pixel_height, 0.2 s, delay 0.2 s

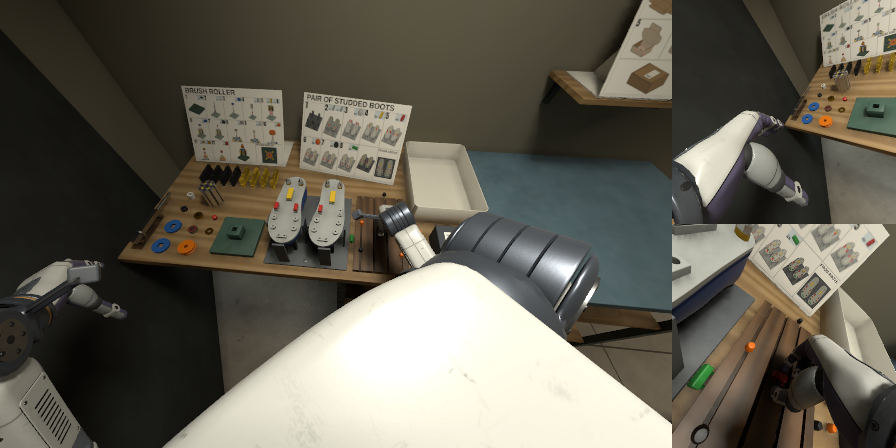R 158 649 447, 0 100 0, 17 0 99, 15, tips 15 26 124, 15 67 126, 6 44 74, -10 40 66, -21 39 60. L -436 419 146, -4 98 20, 69 18 -70, 96, tips 15 12 123, 21 -106 124, 4 -106 125, -13 -107 122, -28 -104 102. Base. Head -40 54. Camera 672, 0 81 58, 100 0 0

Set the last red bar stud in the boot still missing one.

R380227023500500500490t500507500i501491500m500500500r500500500l500500500 L105289253 B500500500
